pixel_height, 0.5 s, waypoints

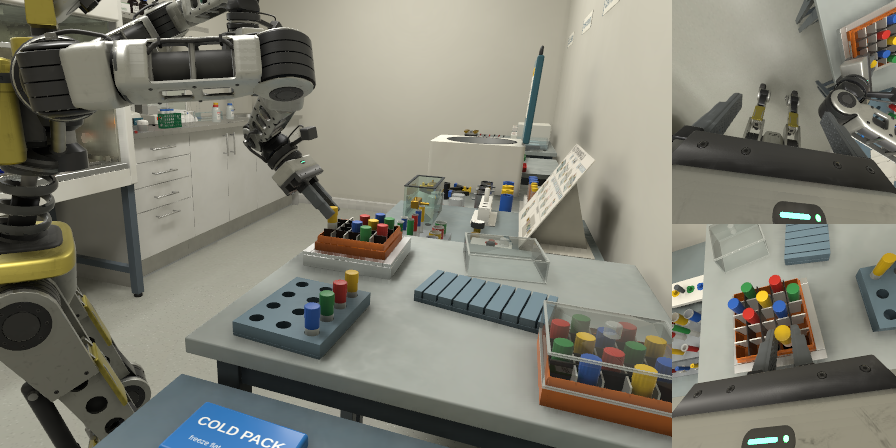R -6 236 903, 68 69 -26, -35 0 -94, 20. L -196 11 1060, 0 100 0, 51 0 -86, 110. Base. Camera 337, 1 28 96, 100 -3 0

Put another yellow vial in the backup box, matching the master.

R329219081500500500494 B500500500
